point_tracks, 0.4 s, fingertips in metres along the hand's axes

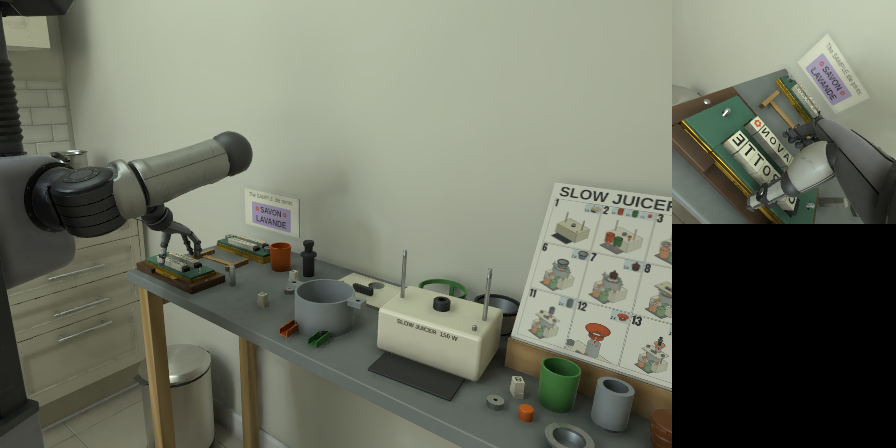R -416 86 1247, -3 96 29, 59 -22 77, 81, tips 13 -8 104, 17 86 105, 3 87 106, -10 88 102. Base. Camera 1331, 2 -96 -28
0: (174.2, 211.7, 1.212)
1: (160.3, 260.9, 1.208)
2: (192.9, 250.6, 1.286)
3 thumb: (0.013, -0.008, 0.104)
4 index: (0.017, 0.086, 0.105)
5 middle: (0.003, 0.087, 0.106)
6 ring: (-0.010, 0.088, 0.102)
base: (0.000, 0.000, 0.000)

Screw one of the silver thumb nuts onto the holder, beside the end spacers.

0: (173.4, 204.6, 1.206)
1: (159.5, 253.9, 1.202)
2: (192.3, 244.0, 1.280)
3 thumb: (0.013, -0.009, 0.104)
4 index: (0.017, 0.089, 0.105)
